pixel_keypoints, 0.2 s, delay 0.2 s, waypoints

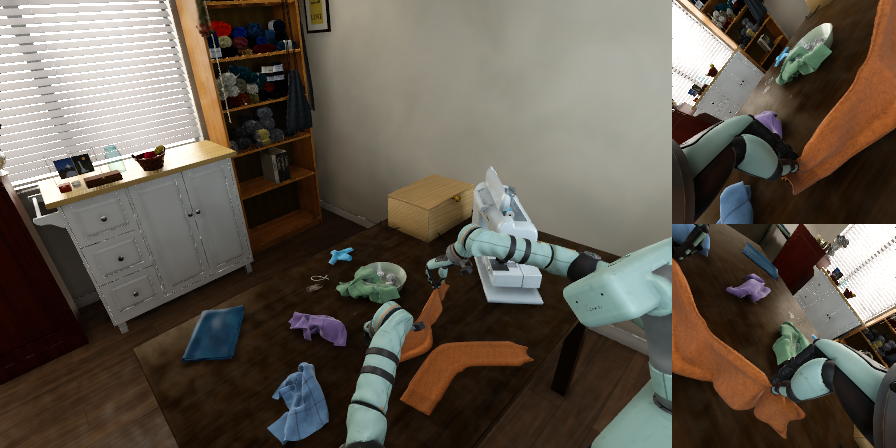R 303 186 1126, 8 88 48, -86 -18 48, 0, tips 11 34 105, 18 39 104, 4 42 105. L 106 332 991, 7 88 47, 47 39 -80, 0, tips 12 -31 105, 18 -40 105, 3 -39 105. Base. Camera 845, -8 -88 -47

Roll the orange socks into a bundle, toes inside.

R609531472610585472604581473t507536478i497477486m501487492 L542626482545682482540675482t506464479i496524485m501511493 B500500500
